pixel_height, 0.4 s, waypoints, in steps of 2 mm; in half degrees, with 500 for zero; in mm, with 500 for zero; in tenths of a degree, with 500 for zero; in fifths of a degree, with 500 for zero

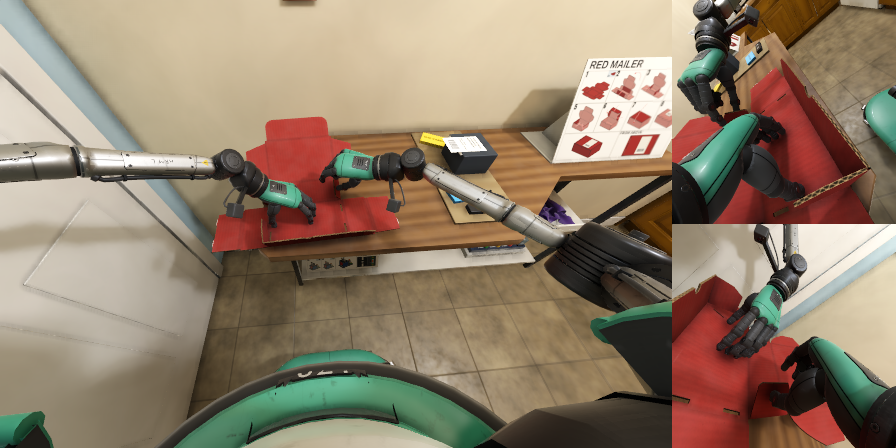R -8 434 452, -46 82 34, -86 -51 4, 21, tips 15 22 125, 15 72 126, 6 43 75, -10 40 66, -21 39 60. L -115 491 363, 0 100 1, -98 0 -18, 83, tips 15 2 124, 21 -96 125, 4 -96 125, -13 -97 122, -28 -97 106. Base. Head -6 49. Camera 1328, 1 81 59, 100 -1 0

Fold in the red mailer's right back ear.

R323186440500504490499t501501500i499500500m500500500r499500500l500500500 L292223414498500503505t500500500i500500500m499489501r500500500l500499500 B500500500
